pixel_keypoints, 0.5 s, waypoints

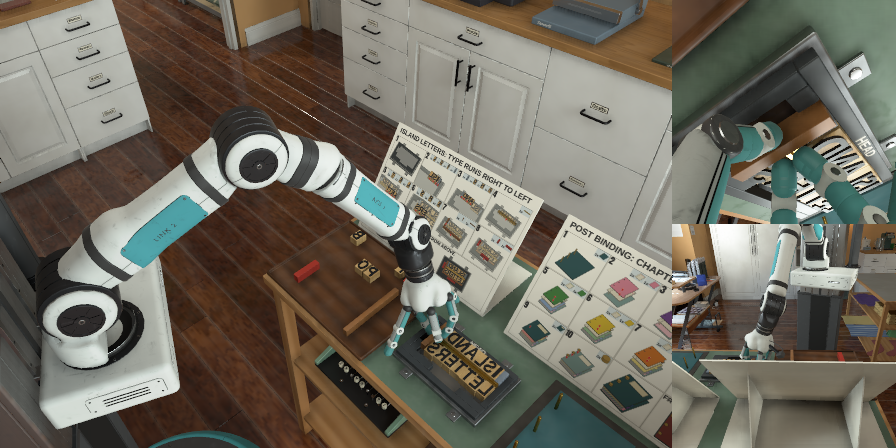R 216 233 1219, 29 86 42, 59 19 -79, 14, tips 0 -16 147, 104 -34 137, 8 12 147, -9 12 147, -108 -35 133. Base. Camera 1057, -5 -73 -68

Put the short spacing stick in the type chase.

R589590489589647501603659498t500497499i501500499m503503500r498503500l499500499 B500500500
